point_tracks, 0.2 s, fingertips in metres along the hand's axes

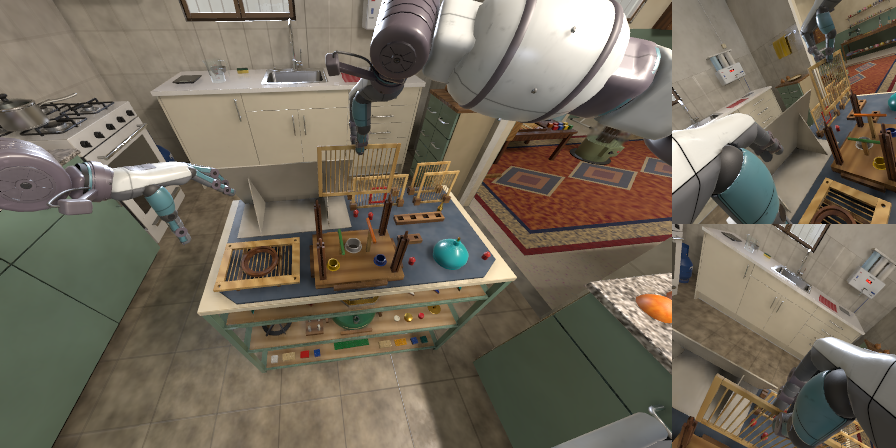R 57 -196 547, -2 68 73, -9 -73 68, 1, tips 21 45 153, 30 66 155, 6 67 154. L -297 -27 513, 26 56 78, -46 79 -41, 119, tips 21 14 152, 30 -130 154, 6 -130 154. Base. Head -14 46. Camera 628, 0 -70 -72
0: (364.1, 87.8, 0.460)
1: (359.0, 145.1, 0.540)
2: (357.7, 141.0, 0.554)
3 thumb: (0.021, 0.045, 0.153)
4 index: (0.030, 0.066, 0.155)
5 middle: (0.006, 0.067, 0.154)
10: (159.5, 172.2, 0.419)
11: (182.9, 235.6, 0.485)
12: (225.5, 189.1, 0.542)
13 thumb: (0.021, 0.014, 0.152)
14 index: (0.030, -0.130, 0.154)
15 middle: (0.006, -0.130, 0.154)
base: (0.000, 0.000, 0.000)
head: (-0.238, 0.798)

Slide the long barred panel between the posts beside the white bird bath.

0: (364.0, 87.6, 0.460)
1: (358.9, 144.9, 0.541)
2: (357.6, 140.9, 0.554)
3 thumb: (0.022, 0.055, 0.150)
4 index: (0.030, 0.059, 0.152)
5 middle: (0.006, 0.065, 0.153)
10: (159.5, 172.3, 0.420)
11: (182.9, 235.6, 0.485)
12: (225.5, 189.1, 0.542)
